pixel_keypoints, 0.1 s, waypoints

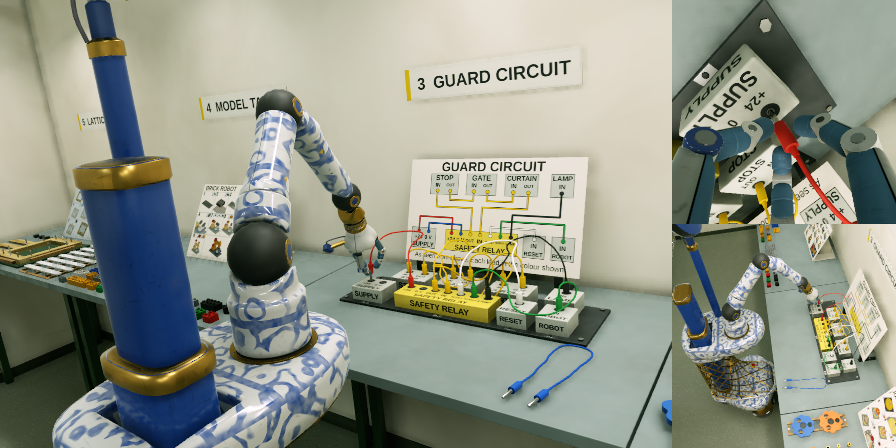R 91 117 1549, 26 74 62, 24 -67 70, 22, tips 0 -18 146, 17 8 147, -18 8 147. Base. Camera 1322, -12 -96 -24

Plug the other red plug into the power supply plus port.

R522509502529568497533549502t500501499i500501500m500501500 B500500500
